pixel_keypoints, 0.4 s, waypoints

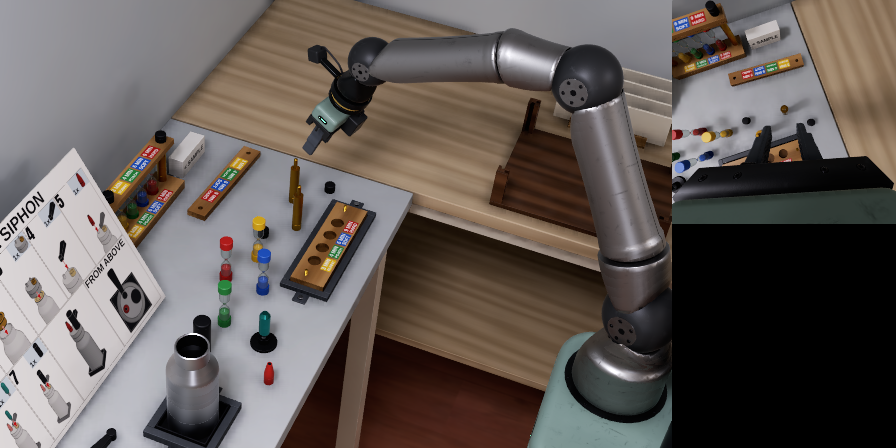R -31 -145 1945, -40 50 77, 58 -51 64, 35. Camera 1354, 8 -74 -67

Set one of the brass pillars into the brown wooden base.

R484370546
